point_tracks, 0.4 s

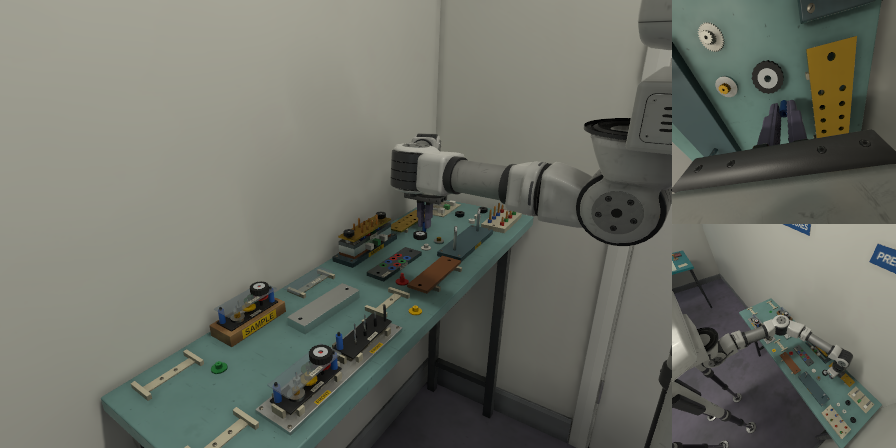R 254 -3 1323, 5 92 39, -78 -21 59, 11. Base. Camera 1347, -5 -92 -39
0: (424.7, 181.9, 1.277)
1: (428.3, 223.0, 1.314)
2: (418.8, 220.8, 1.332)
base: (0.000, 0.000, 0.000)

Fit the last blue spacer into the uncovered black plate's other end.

0: (424.3, 168.2, 1.246)
1: (426.3, 210.2, 1.287)
2: (420.0, 208.9, 1.299)
